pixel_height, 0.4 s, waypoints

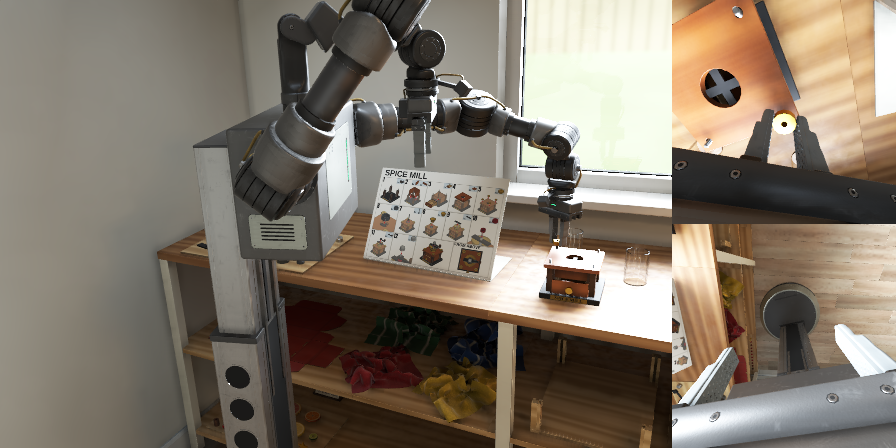R 160 287 1239, 0 100 0, -23 0 -97, 110. L 573 634 1595, 0 100 0, -46 0 89, 24. Base. Camera 755, -2 33 95, 100 6 0

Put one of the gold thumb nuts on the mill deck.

R422153468 L557242113500500500476 B500500500
